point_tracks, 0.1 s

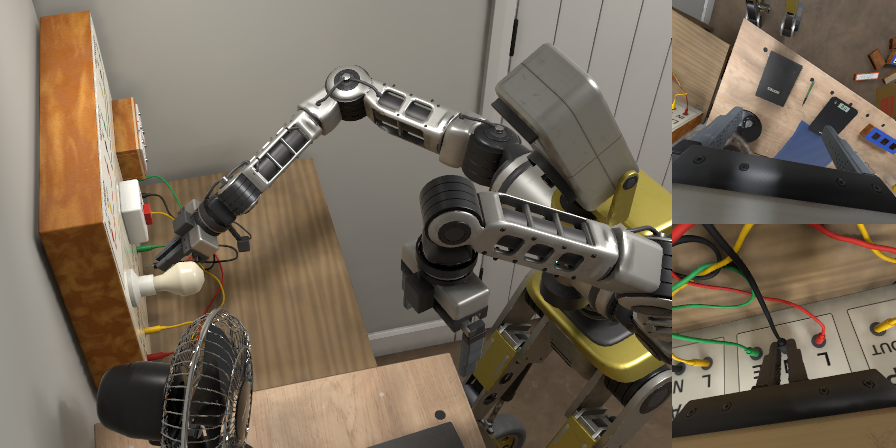R -327 69 1727, -72 59 36, 23 69 -68, 10. L 126 132 1118, 2 70 72, 50 61 -61, 110. Base. Camera 1367, -2 -70 -72
0: (205.4, 222.3, 1.684)
1: (162.1, 253.8, 1.738)
2: (163.7, 265.3, 1.717)
10: (444.2, 265.3, 1.032)
11: (469.0, 367.8, 1.079)
12: (408.9, 295.2, 1.158)
base: (0.000, 0.000, 0.000)

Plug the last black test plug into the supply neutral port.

0: (199.9, 224.8, 1.686)
1: (157.1, 258.0, 1.736)
2: (158.1, 265.8, 1.722)
10: (444.4, 265.1, 1.032)
11: (469.2, 367.6, 1.078)
12: (409.0, 295.0, 1.158)
